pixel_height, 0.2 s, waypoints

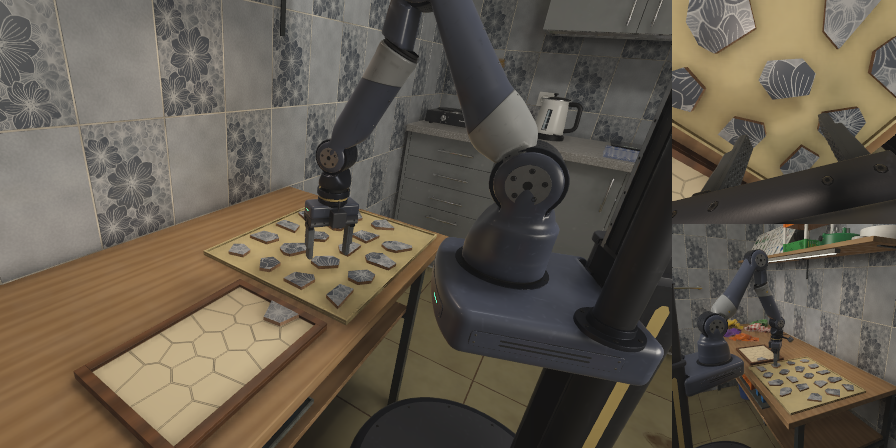R 16 408 754, -1 100 0, 92 1 39, 79. Base. Camera 479, 3 41 91, 100 -8 0

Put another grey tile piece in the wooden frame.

R336242070501485500500 B500500500
